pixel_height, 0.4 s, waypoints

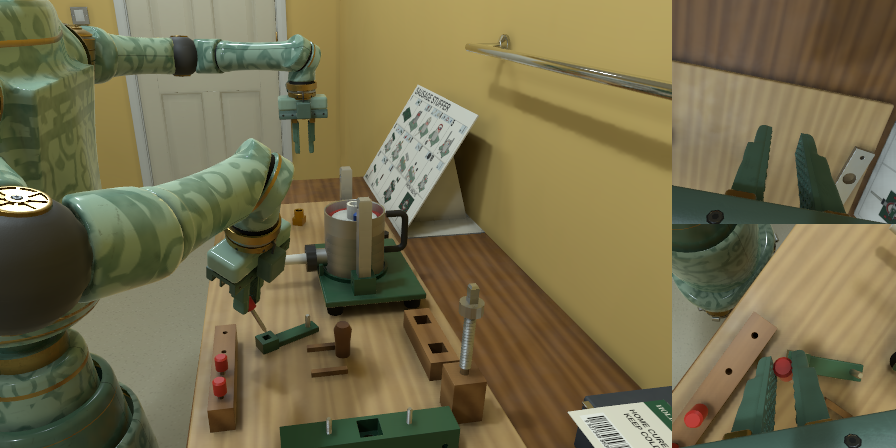R -127 382 629, -16 94 31, 54 -18 82, 15. L -78 326 1223, 1 100 0, 99 -1 13, 22. Base. Camera 485, 0 39 92, 100 1 0

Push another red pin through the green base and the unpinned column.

R273293080478467439485 L303147159 B500500500
